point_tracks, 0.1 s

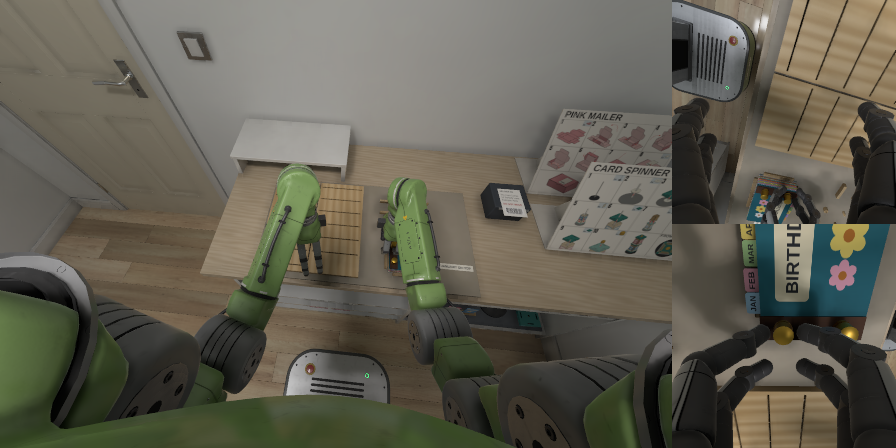R 169 62 844, 0 52 86, -7 85 -52, 23, tips 18 -19 147, 18 19 146, -18 19 146, -18 -19 147. L -72 59 726, 0 51 86, -16 -85 51, 126, tips 18 74 147, 18 -75 147, -18 -74 147, -18 74 147. Base. Camera 819, 0 -52 -86
0: (395.4, 222.8, 0.741)
1: (387.9, 236.4, 0.855)
2: (388.4, 248.4, 0.833)
3: (0.018, -0.019, 0.147)
4: (0.018, 0.019, 0.146)
5: (-0.018, 0.019, 0.146)
6: (-0.018, -0.019, 0.147)
10: (304.3, 221.8, 0.623)
11: (305.9, 221.9, 0.763)
12: (311.8, 269.4, 0.689)
13: (0.018, 0.074, 0.147)
14: (0.018, -0.075, 0.147)
15: (-0.018, -0.074, 0.147)
16: (-0.018, 0.074, 0.147)
base: (0.000, 0.000, 0.000)

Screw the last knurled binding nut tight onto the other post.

0: (396.5, 225.5, 0.738)
1: (385.5, 239.4, 0.850)
2: (392.6, 250.4, 0.830)
4: (0.018, 0.020, 0.146)
6: (-0.018, -0.019, 0.146)
10: (304.2, 221.8, 0.623)
11: (305.9, 221.9, 0.763)
12: (311.8, 269.4, 0.689)
14: (0.018, -0.074, 0.147)
